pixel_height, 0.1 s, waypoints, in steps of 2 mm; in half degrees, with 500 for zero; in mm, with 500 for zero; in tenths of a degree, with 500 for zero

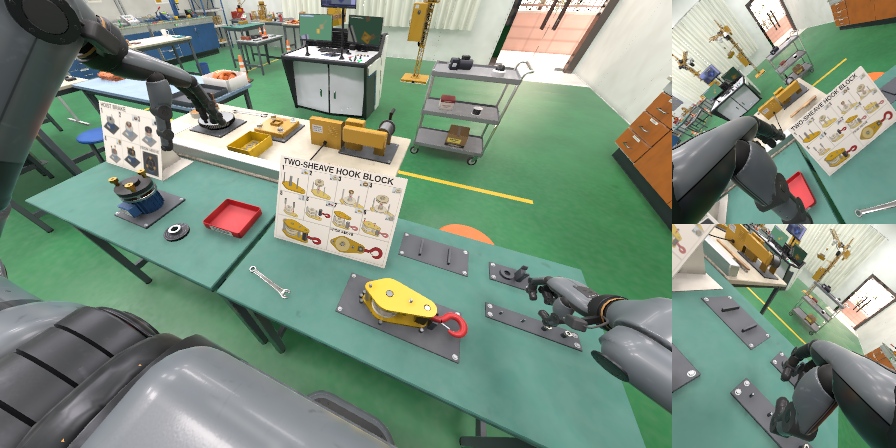R 484 530 222, 0 100 4, 20 -4 98, 12, tips 18 26 107, 26 64 108, 6 44 75, -13 40 67. L -273 191 425, 0 100 0, -40 0 -92, 96, tips 17 13 122, 29 -106 123, 6 -107 125, -18 -107 121. Base. Camera 1438, 0 73 68, 100 0 0

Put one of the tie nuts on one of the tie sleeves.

R551311443500500500501t499500500i500503501m500500501r500500500 L193129623 B500500500
